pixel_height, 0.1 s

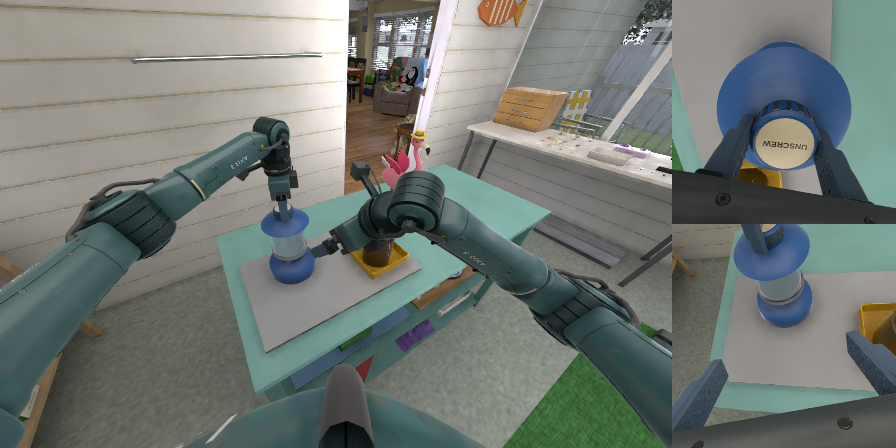R 6 313 340, -46 74 49, 72 -1 69, 110. L -142 364 500, -1 100 0, -22 -1 97, 53. Base. Camera 607, 0 63 77, 100 0 0

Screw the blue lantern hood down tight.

R338236293500500500501 L284210242500521500491 B500500500
